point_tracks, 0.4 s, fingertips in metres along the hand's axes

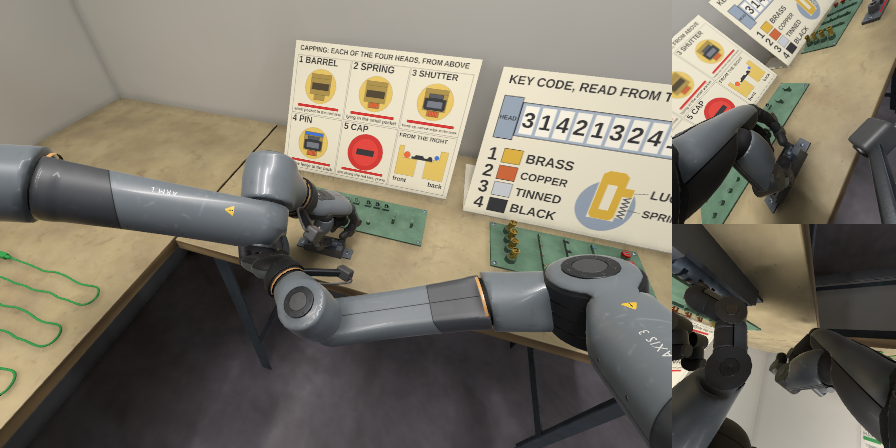R -142 -18 579, -29 -92 26, -59 38 71, 0, tips 38 63 102, 25 42 64, 6 40 65, -13 37 59. L -3 32 620, 0 69 72, -74 48 -46, 5, tips 17 -31 108, 25 -62 109, 6 -43 74, -13 -40 66. Base. Head 6 46. Camera 1322, 0 -69 -72
0: (273.2, 276.5, 0.548)
1: (259.9, 210.9, 0.572)
2: (255.3, 215.3, 0.586)
3 thumb: (0.038, 0.063, 0.102)
4 index: (0.025, 0.042, 0.064)
5 middle: (0.006, 0.040, 0.065)
6 ring: (-0.013, 0.037, 0.059)
10: (333.1, 192.9, 0.533)
11: (328.5, 242.7, 0.614)
12: (338.1, 236.2, 0.626)
13 thumb: (0.017, -0.031, 0.108)
14 index: (0.025, -0.062, 0.109)
15 middle: (0.006, -0.043, 0.074)
16 ring: (-0.013, -0.040, 0.066)
base: (0.000, 0.000, 0.000)
head: (0.100, 0.803)

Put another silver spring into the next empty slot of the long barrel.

0: (273.2, 276.4, 0.548)
1: (259.9, 210.9, 0.572)
2: (255.4, 215.3, 0.586)
3 thumb: (0.037, 0.064, 0.102)
6 ring: (-0.013, 0.037, 0.060)
10: (314.5, 172.4, 0.554)
11: (312.5, 223.1, 0.635)
12: (322.0, 217.2, 0.646)
